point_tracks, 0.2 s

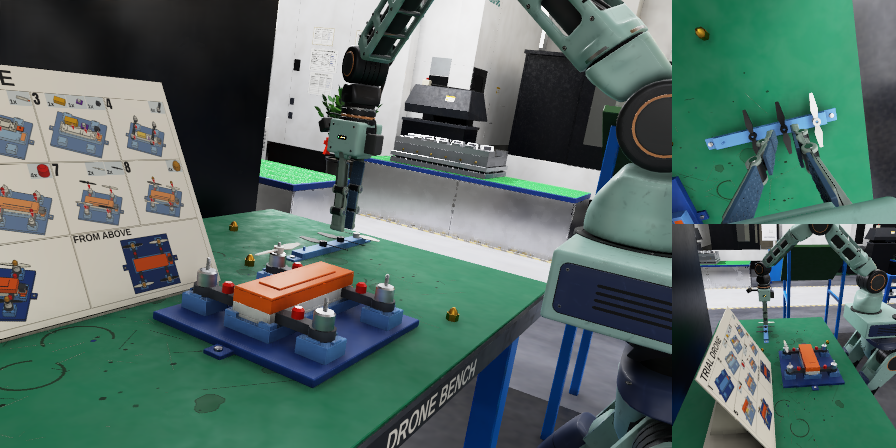R 15 -11 1163, -13 97 20, 52 -10 85, 26. Base. Camera 287, 13 -97 -21
0: (351.8, 154.1, 1.139)
1: (336.5, 218.6, 1.143)
2: (348.9, 216.3, 1.183)
base: (0.000, 0.000, 0.000)

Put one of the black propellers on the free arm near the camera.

0: (349.9, 162.6, 1.142)
1: (334.7, 226.9, 1.147)
2: (347.3, 224.2, 1.186)
